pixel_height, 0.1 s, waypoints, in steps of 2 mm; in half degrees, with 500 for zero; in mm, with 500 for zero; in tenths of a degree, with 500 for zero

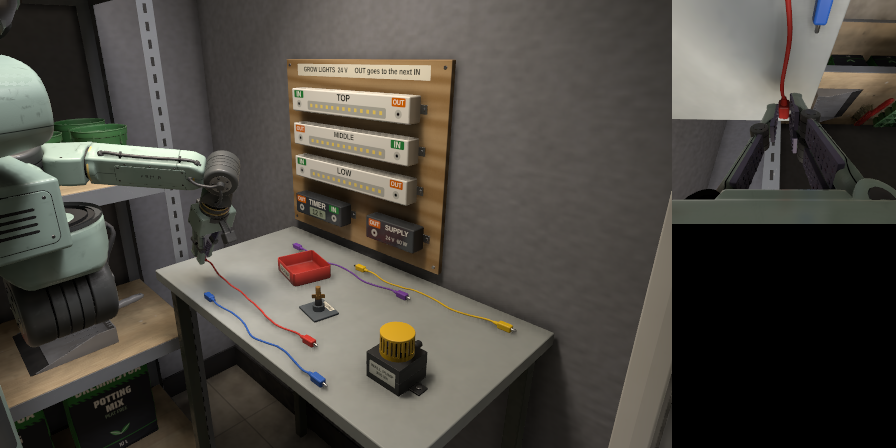R -318 437 994, -35 86 37, -72 0 -69, 13. Base. Camera 1323, -1 35 94, 100 2 0

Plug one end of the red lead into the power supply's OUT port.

R209218479500527500487 B500500500
